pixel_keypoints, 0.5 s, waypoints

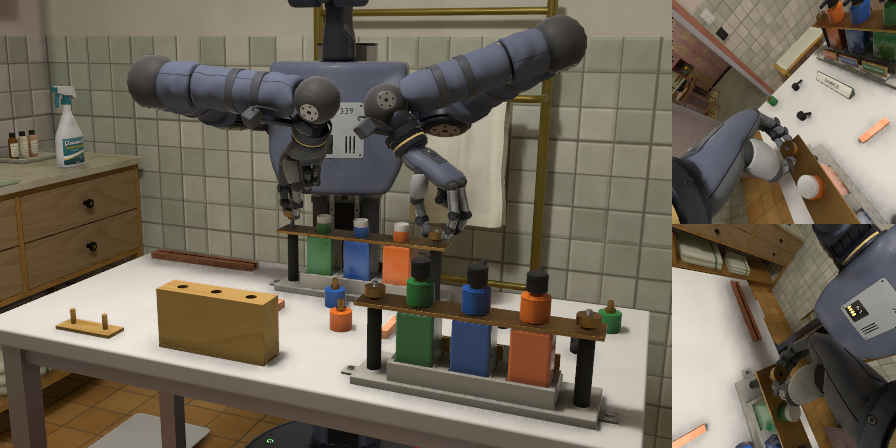R -74 -26 1314, 0 97 23, -29 -22 93, 19, tips 15 29 124, 23 65 125, 6 61 125, -10 43 56, -22 42 51. L 164 11 1221, 1 97 24, -84 -12 52, 20, tips 15 -30 124, 24 -66 125, 7 -64 125, -11 -43 56, -22 -42 50. Base. Camera 1277, 0 -97 -24

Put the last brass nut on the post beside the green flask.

R456381501458486507455481496t501512497i500493498m500495498r500500500l500500500 L601400500592508497607511503t501488497i499508498m500504499r500500500l501500500 B500500500
